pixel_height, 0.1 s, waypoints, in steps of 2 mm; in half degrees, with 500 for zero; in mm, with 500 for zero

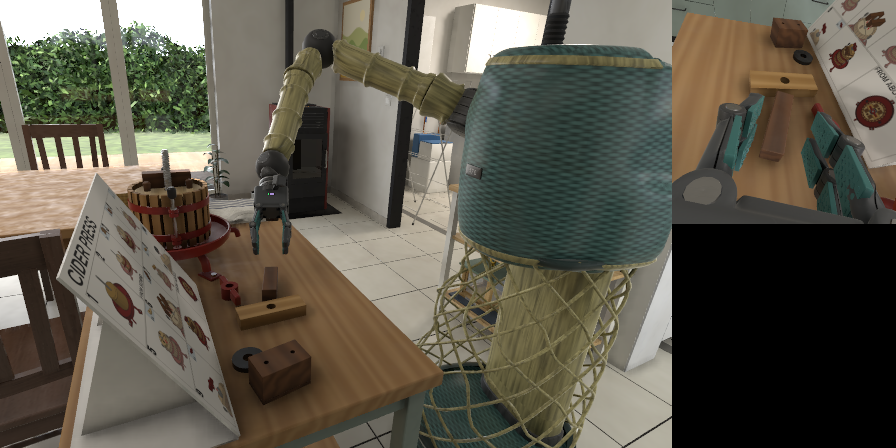R -131 346 793, 10 56 -82, -99 1 -12, 52. Camera 1239, 2 35 94, 100 -4 0

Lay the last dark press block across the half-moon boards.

R270247441500500500500
